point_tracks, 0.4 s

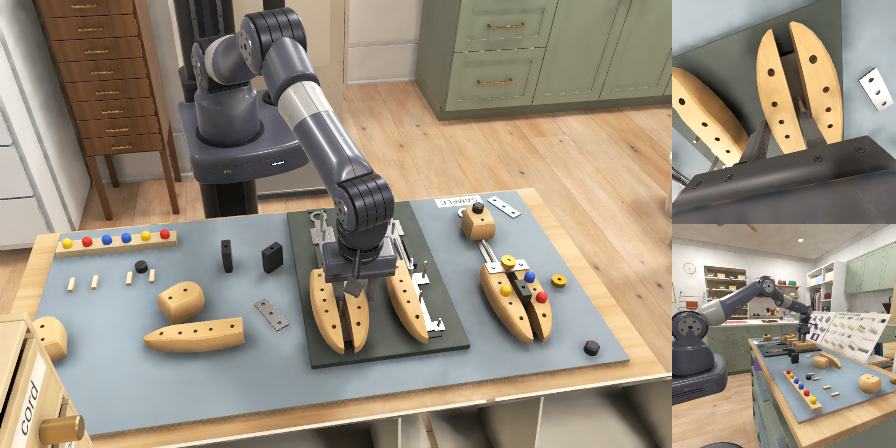R 32 120 972, -3 67 74, -99 10 -13, 43. Base. Camera 766, 1 -77 -64
0: (358.6, 248.7, 0.884)
1: (372.3, 292.0, 0.977)
2: (335.5, 296.2, 0.968)
base: (0.000, 0.000, 0.000)

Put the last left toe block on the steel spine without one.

0: (358.8, 243.2, 0.877)
1: (372.1, 287.4, 0.969)
2: (336.1, 291.5, 0.961)
